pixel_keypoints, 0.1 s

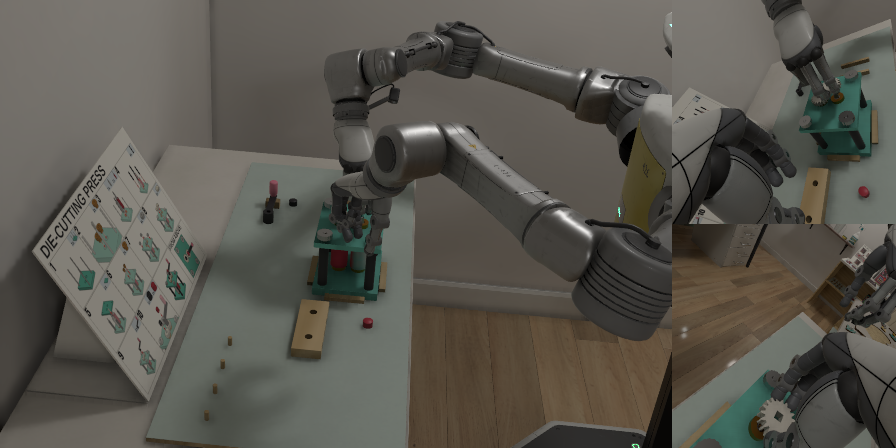R 47 -41 1605, -3 85 52, 13 52 -84, 28, tips 15 28 134, 26 72 135, 7 72 135, -12 47 60. L 40 23 1383, -5 85 52, 55 46 -70, 30, tips 15 -28 134, 26 -73 135, 7 -74 135, -11 -44 71. Base. Camera 958, 5 -86 -51

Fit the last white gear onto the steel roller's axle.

R528379501524461497527475505t500513496i499494498m500494499r500500500 L530419500t500500500i500500500m500500500r500500500 B500500500
